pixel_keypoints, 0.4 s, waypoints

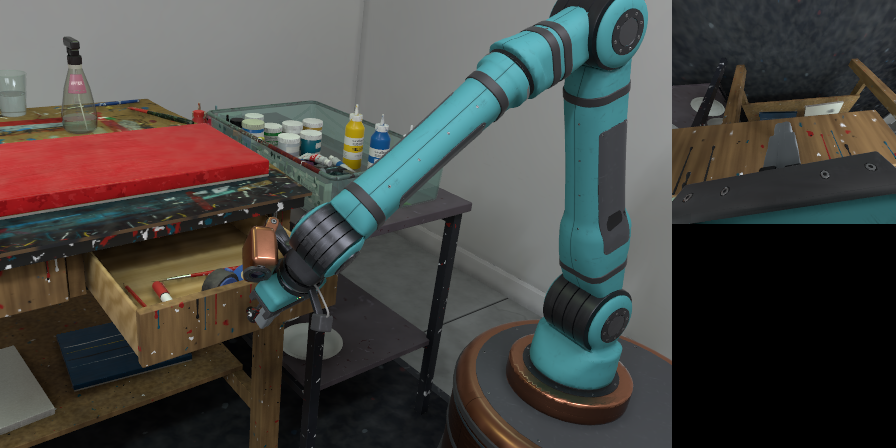R -118 156 1043, -47 60 65, -66 26 -71, 0. Camera 621, 8 -91 -41

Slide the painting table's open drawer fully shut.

R455577507429633506421639506
